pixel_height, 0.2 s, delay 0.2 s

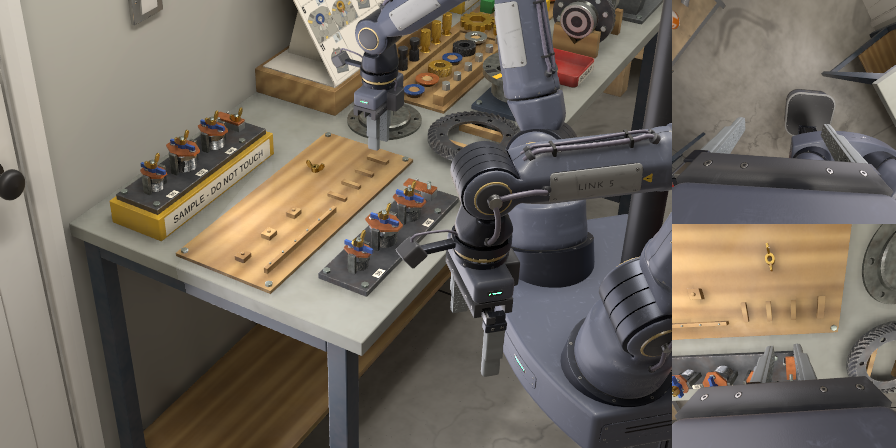R 65 1096 1829, 0 100 0, 51 0 86, 27. L 156 901 1040, 0 100 0, -21 0 98, 110. Base. Camera 1210, -1 58 82, 100 1 0

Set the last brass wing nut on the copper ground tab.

R330133101500494500500 L473332309 B500500500
